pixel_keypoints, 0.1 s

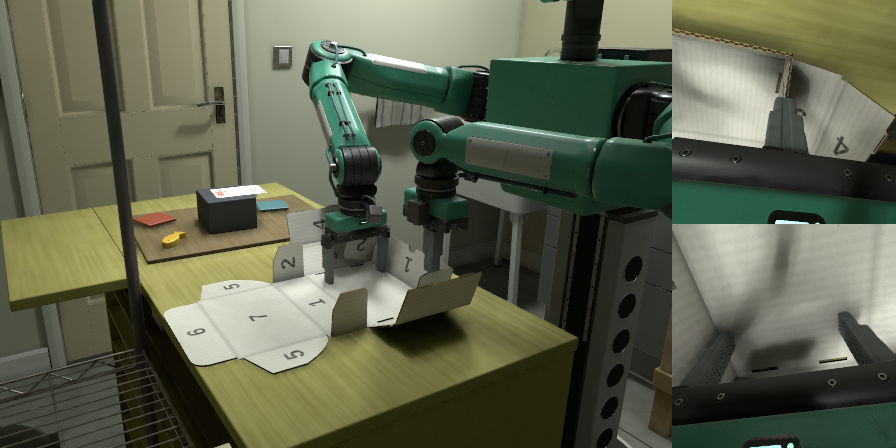R 38 92 1138, 0 95 31, -87 15 -46, 106. L 160 66 980, 0 95 31, 50 27 -82, 0. Base. Camera 463, 0 -95 -32

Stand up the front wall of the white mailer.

R520489504547567505489586502 L591467497591573497583568497 B500500500
